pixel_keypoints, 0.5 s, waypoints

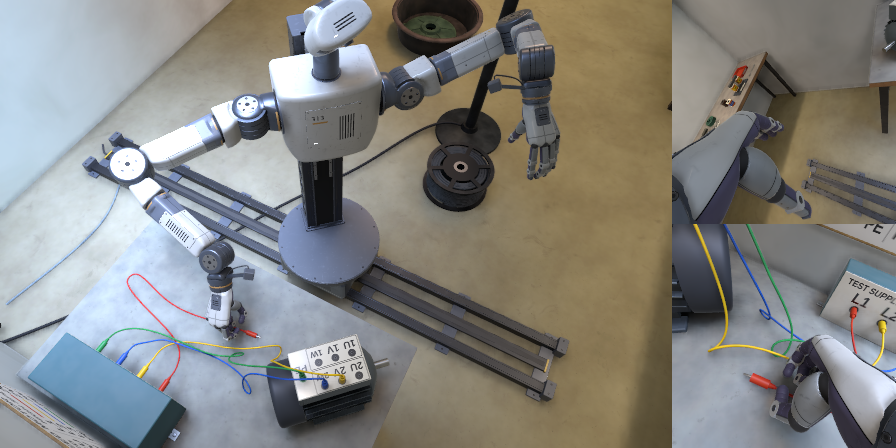R -264 287 1308, 34 60 73, -35 80 -49, 5, tips 18 32 105, 19 59 105, 6 43 72, -10 40 64, -21 39 58. L 457 -166 1162, 1 53 85, -25 -82 51, 96, tips 15 12 123, 21 -106 124, 4 -106 125, -13 -107 122, -28 -104 102. Base. Camera 1289, -1 -53 -85

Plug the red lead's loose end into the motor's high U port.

R386626504411648505405664502t499497501i499506502m500501502r500501502l499500501 L701346500
